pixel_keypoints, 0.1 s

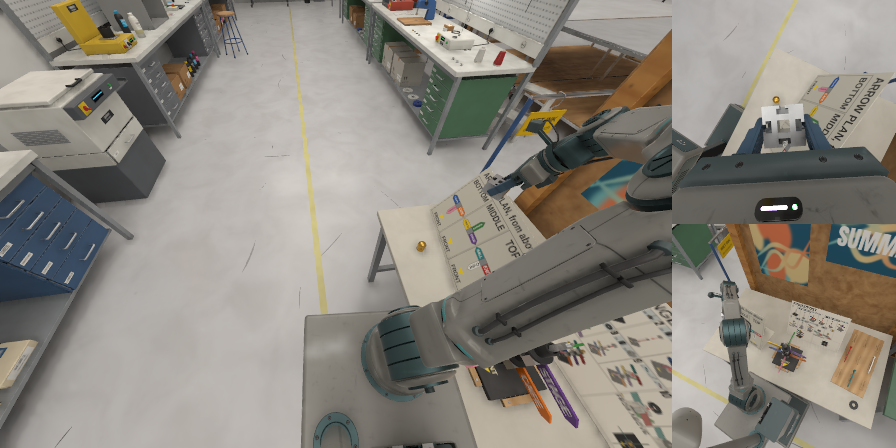R 455 -105 625, -27 30 92, 77 -51 39, 52. Base. Camera 834, 0 -61 -80

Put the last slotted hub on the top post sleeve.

R709407499655450503666435496 B492500492
